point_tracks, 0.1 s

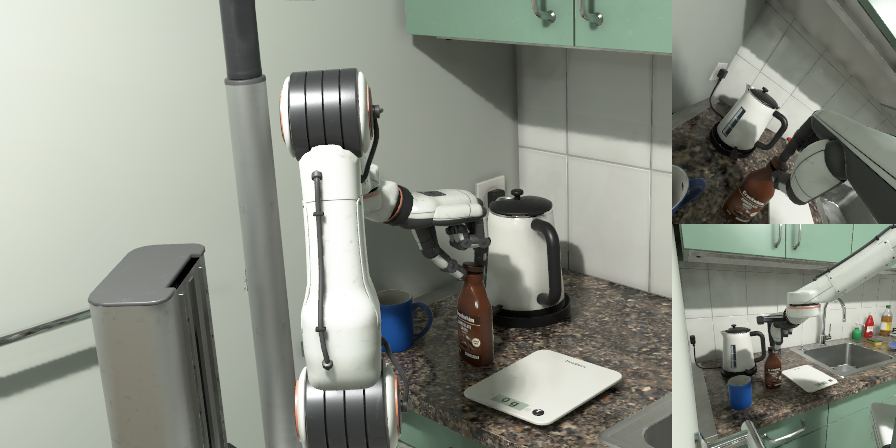R 223 70 1760, 41 79 45, 77 -56 29, 7, tips 22 50 175, 21 93 178, 9 64 89, -15 61 79, -31 60 72. Camera 793, -8 -95 -30
0: (440.2, 207.4, 1.706)
1: (460.2, 268.3, 1.756)
2: (471.8, 259.2, 1.764)
3: (0.022, 0.050, 0.175)
4: (0.021, 0.093, 0.178)
5: (0.009, 0.064, 0.089)
6: (-0.015, 0.061, 0.079)
7: (-0.031, 0.060, 0.072)

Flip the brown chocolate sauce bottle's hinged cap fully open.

0: (440.3, 207.7, 1.706)
1: (460.0, 268.9, 1.755)
2: (471.6, 259.9, 1.763)
3: (0.022, 0.049, 0.175)
4: (0.021, 0.094, 0.178)
7: (-0.031, 0.060, 0.073)
